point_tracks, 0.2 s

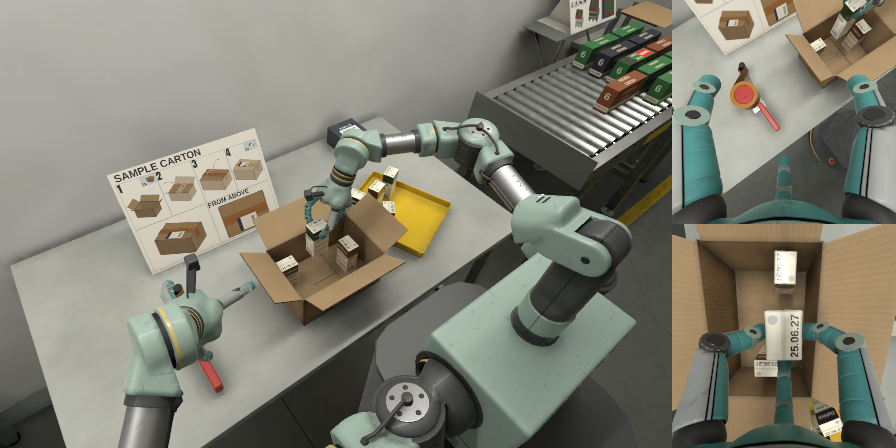R -38 9 1102, -34 77 53, -15 -61 78, 36, tips 0 -28 147, 24 14 146, -19 11 146. L -227 152 748, -6 4 100, 87 -48 7, 142, tips 0 82 147, 71 -41 147, -71 -41 147. Base. Camera 1015, 6 -67 -74
0: (336.0, 189.1, 1.038)
1: (321.8, 233.0, 1.080)
2: (319.1, 220.0, 1.124)
3: (0.000, -0.028, 0.147)
4: (0.024, 0.014, 0.146)
5: (-0.019, 0.011, 0.146)
10: (188.3, 321.6, 0.628)
11: (247.9, 285.9, 0.754)
12: (166.4, 331.3, 0.742)
13: (0.000, 0.082, 0.147)
14: (0.071, -0.041, 0.147)
15: (-0.071, -0.041, 0.147)
base: (0.000, 0.000, 0.000)

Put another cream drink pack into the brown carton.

0: (334.9, 206.2, 1.082)
1: (320.8, 245.9, 1.131)
2: (319.0, 236.3, 1.163)
3: (0.001, -0.011, 0.140)
4: (0.007, -0.005, 0.135)
5: (-0.014, 0.007, 0.143)
10: (188.6, 321.7, 0.628)
11: (248.0, 286.0, 0.753)
12: (166.5, 331.3, 0.741)
